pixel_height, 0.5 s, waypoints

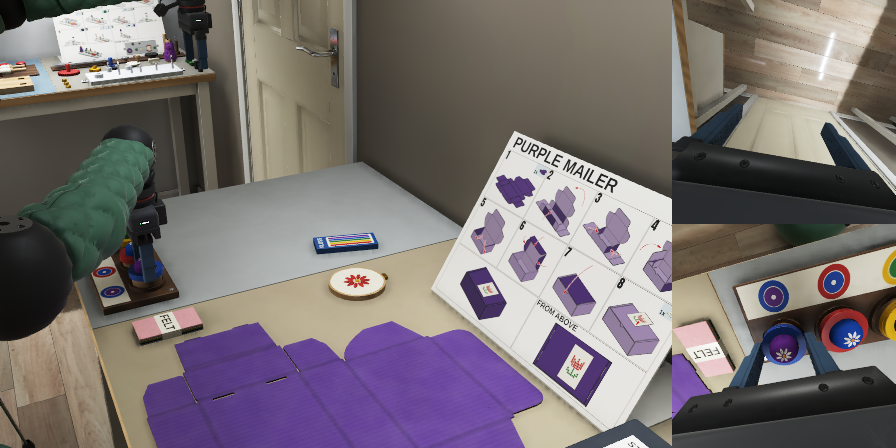R -338 598 1100, 0 100 0, -44 0 90, 56. L -363 414 1862, 0 100 0, -44 0 90, 110. Base. Camera 647, -1 43 90, 100 1 0

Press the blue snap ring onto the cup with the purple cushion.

R144268043500500500514 L195059233500500500500 B500500500
